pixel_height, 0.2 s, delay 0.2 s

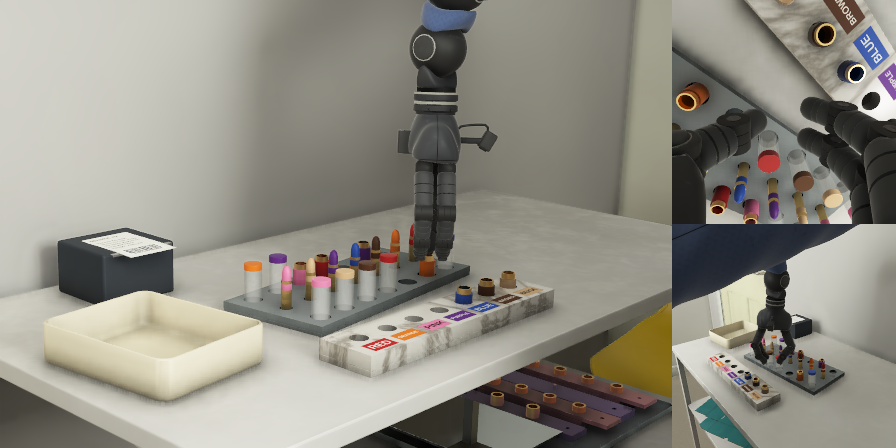R 138 384 1493, -1 99 -10, -1 -10 -99, 28, tips 0 -27 176, 15 23 178, -15 24 178. Camera 472, 1 24 97, 100 -2 0

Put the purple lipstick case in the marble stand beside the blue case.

R393214104503507500492t500505499i500497500m500496499
